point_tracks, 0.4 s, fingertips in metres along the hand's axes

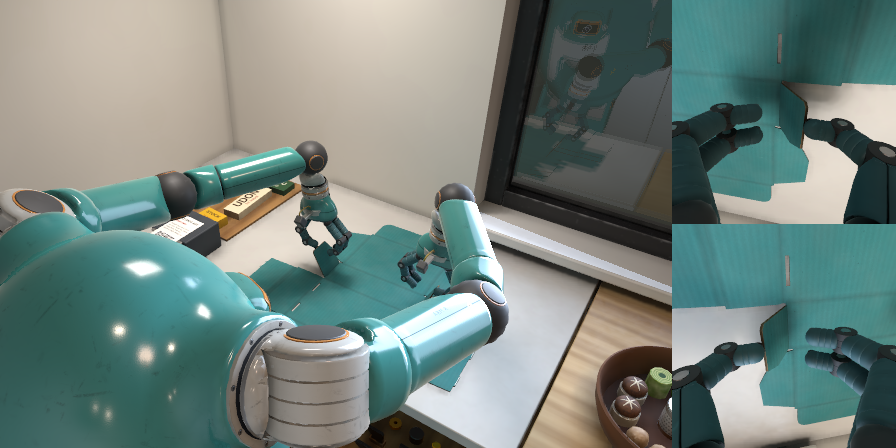R 191 140 1188, -13 77 62, -83 -43 36, 35, tips 0 -26 128, 12 26 131, -12 26 131. L -27 61 1301, 11 86 49, -83 -19 52, 35, tips 0 26 128, 12 -26 130, -12 -26 130. Base. Camera 847, 1 -83 -56
0: (438.7, 246.7, 1.113)
1: (436.2, 294.9, 1.178)
2: (413.3, 282.7, 1.198)
3 thumb: (0.000, -0.026, 0.128)
4 index: (0.012, 0.026, 0.131)
5 middle: (-0.012, 0.026, 0.131)
10: (316.6, 204.0, 1.242)
11: (313.6, 246.8, 1.315)
12: (333.1, 251.9, 1.287)
13 thumb: (0.000, 0.026, 0.128)
14 index: (0.012, -0.026, 0.130)
15 middle: (-0.012, -0.026, 0.130)
base: (0.000, 0.000, 0.000)

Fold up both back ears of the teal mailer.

0: (424.0, 242.8, 1.130)
1: (417.5, 289.0, 1.198)
2: (397.6, 277.1, 1.214)
3 thumb: (0.000, -0.024, 0.128)
4 index: (0.012, 0.022, 0.129)
5 middle: (-0.012, 0.022, 0.129)
10: (328.6, 209.3, 1.230)
11: (328.9, 254.0, 1.298)
12: (346.6, 257.4, 1.271)
13 thumb: (0.000, 0.023, 0.128)
14 index: (0.012, -0.022, 0.129)
15 middle: (-0.012, -0.022, 0.129)
